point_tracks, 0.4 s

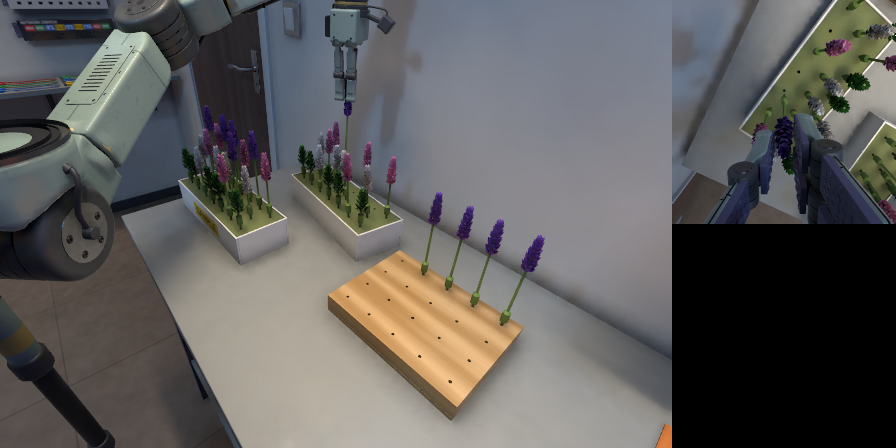R 25 -281 717, -2 83 56, -37 52 -77, 14. Base. Camera 461, 2 -82 -56
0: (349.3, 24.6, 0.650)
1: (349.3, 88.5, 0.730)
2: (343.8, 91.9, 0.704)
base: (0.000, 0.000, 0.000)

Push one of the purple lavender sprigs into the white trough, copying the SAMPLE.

0: (349.6, 31.8, 0.656)
1: (349.2, 94.4, 0.736)
2: (344.3, 97.7, 0.712)
